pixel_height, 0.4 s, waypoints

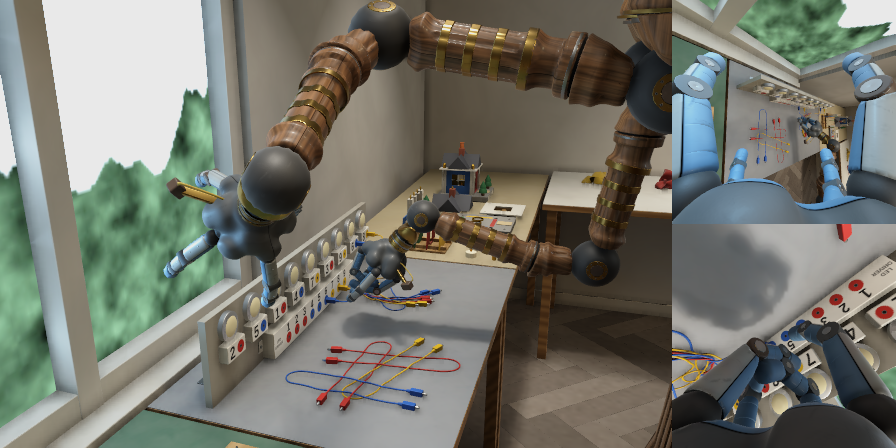R 29 655 1541, -62 77 14, -75 -64 17, 0, tips 0 19 150, 23 -1 178, 0 -24 110, -23 0 179. L -170 308 955, -33 51 79, -47 -82 33, 195, tips 0 110 179, 110 0 179, 0 -110 179, -110 0 179. Base. Camera 747, -1 29 96, 100 3 0

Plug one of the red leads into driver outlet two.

R343316073500494501500t500504496i499500500m500498504r500500500 L234238439500500500500 B500500500
